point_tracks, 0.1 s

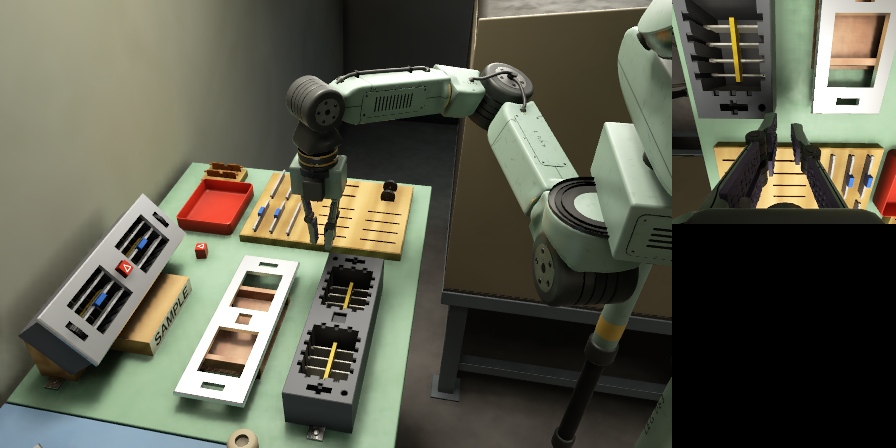R -25 17 1011, 2 80 60, -98 -10 18, 16. Base. Camera 706, -2 -80 -61
0: (318.0, 174.3, 0.939)
1: (331.0, 233.9, 1.008)
2: (310.9, 231.7, 1.014)
base: (0.000, 0.000, 0.000)

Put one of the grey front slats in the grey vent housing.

0: (305.2, 157.5, 0.982)
1: (318.1, 215.5, 1.051)
2: (299.0, 213.4, 1.058)
